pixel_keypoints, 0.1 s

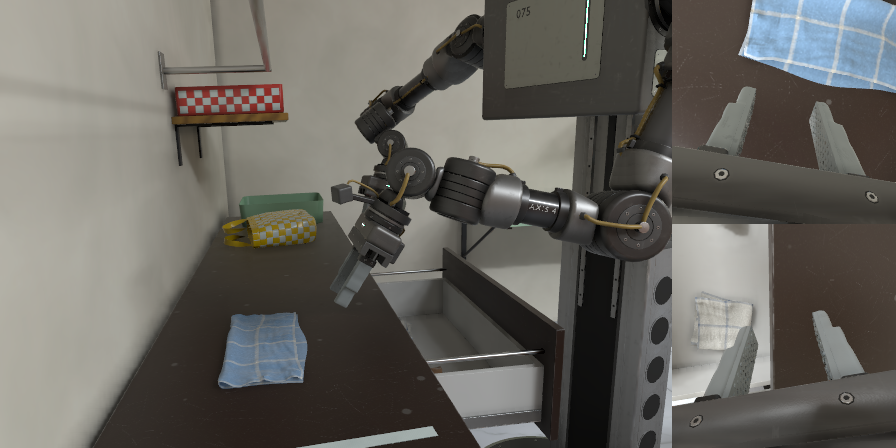R 96 7 1189, -23 97 0, -89 -21 -40, 48. L 8 104 727, -51 86 11, -13 -20 97, 48. Base. Camera 1162, -4 -98 -20

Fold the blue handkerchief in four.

R542432476542506481519500477 L537505513494591512499614513 B500500500
